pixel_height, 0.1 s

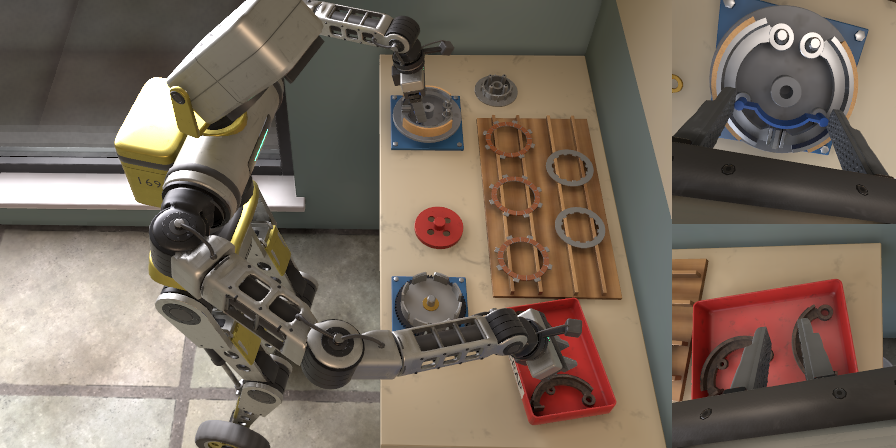R 382 1312 615, 65 74 15, 23 0 -97, 27. L 169 1360 1276, 25 97 -1, -4 0 -100, 88. Base. Camera 1435, -2 82 57, 100 2 0

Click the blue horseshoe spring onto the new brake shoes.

R564354123500500500500 L420104064500500500490 B500500500
